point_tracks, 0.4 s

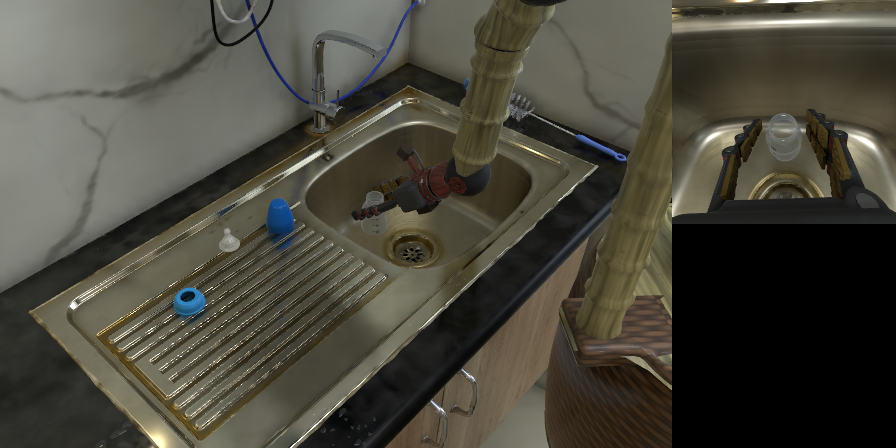R 76 -42 1399, -59 18 79, 63 -52 58, 72. Camera 1611, -2 -75 -66
0: (408.2, 191.4, 1.304)
1: (357.3, 214.4, 1.372)
2: (383.0, 192.8, 1.426)

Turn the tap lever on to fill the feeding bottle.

0: (409.2, 189.5, 1.298)
1: (357.5, 213.1, 1.366)
2: (384.3, 190.6, 1.421)
